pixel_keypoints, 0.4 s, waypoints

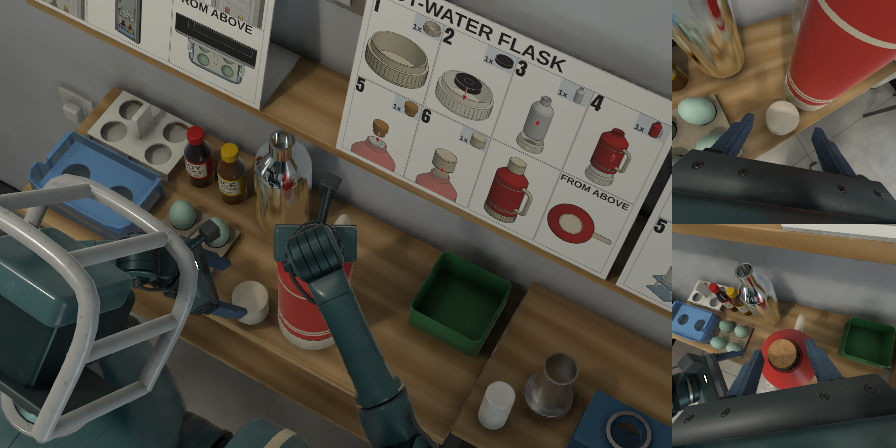R -29 16 1616, -1 -10 99, 100 1 1, 58. L -168 101 1773, 56 25 79, 32 81 -48, 81. Base. Camera 1665, 3 -52 -85

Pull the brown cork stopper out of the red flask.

R479531500463515500495515500 L343570500404633500385553500 B501499500
